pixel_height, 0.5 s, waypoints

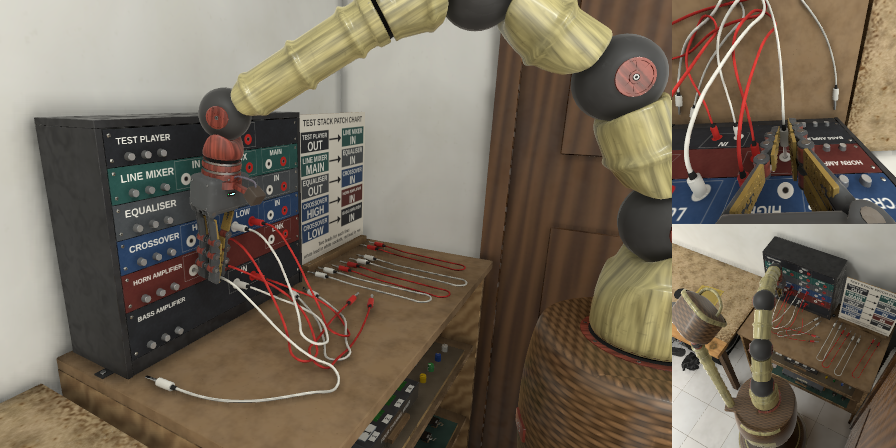R -219 298 778, -15 98 11, -53 1 -85, 12. Base. Camera 461, 0 27 96, 100 0 0

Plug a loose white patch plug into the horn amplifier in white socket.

R210265164500500500488 B500500500
